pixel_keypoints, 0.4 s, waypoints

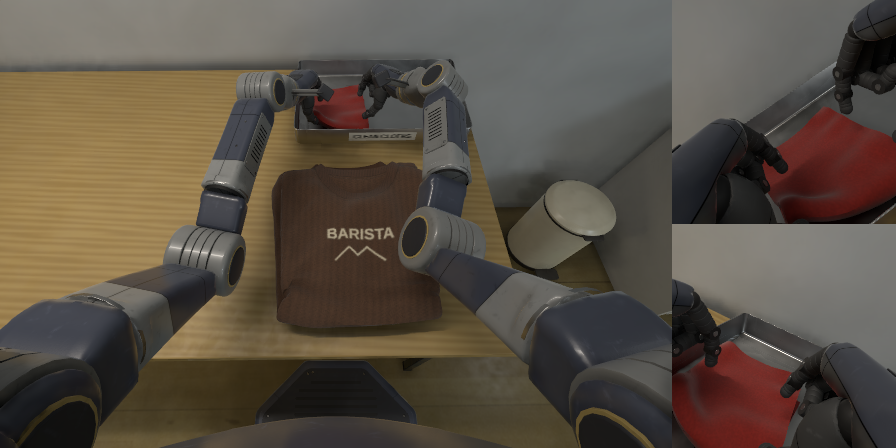R 66 -288 782, -44 30 85, -17 -95 25, 30, tips 15 16 124, 15 78 126, 7 44 74, -10 41 66, -22 40 59. L -45 -277 787, 24 28 93, -17 96 -24, 30, tips 15 -16 124, 15 -78 126, 6 -43 74, -10 -40 66, -22 -39 60. Base. Head 0 60. Camera 1409, 0 -49 -87

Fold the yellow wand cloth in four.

R564248447535321453530289456t500499500i500500500m500500500r500500499l500500500 L454266443471339451476306453t500500500i500500500m500500500r500500499l500500500 B500500500 E500500
